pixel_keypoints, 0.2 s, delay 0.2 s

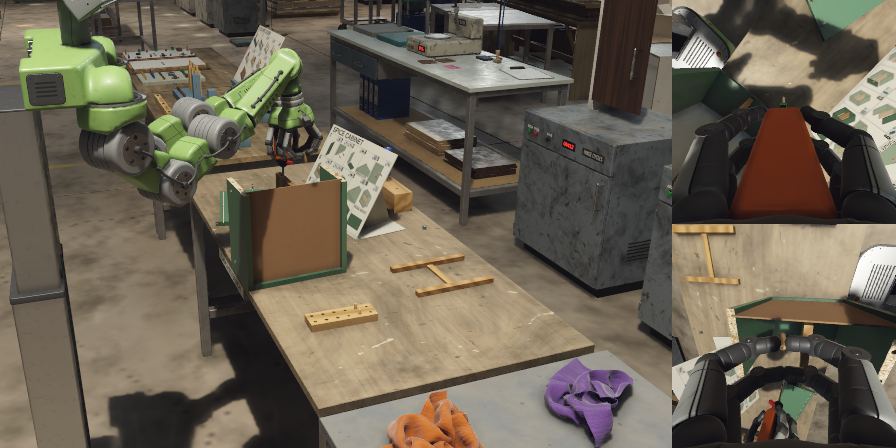R -92 -184 2062, 14 88 45, -88 32 -35, 2, tips 18 -10 130, 18 9 130, -18 6 129, -18 -6 129. L -159 -214 2291, 0 92 39, 44 -35 83, 35, tips 20 24 145, 18 -27 146, -18 -24 145, -18 26 146. Base. Camera 988, 0 -92 -39

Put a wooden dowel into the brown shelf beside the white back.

R449348521453410516448411517t500509494i500485490m500488493r500511493 L446334500450389497443396502t499470486i497544478m497542477r497457478 B500500500
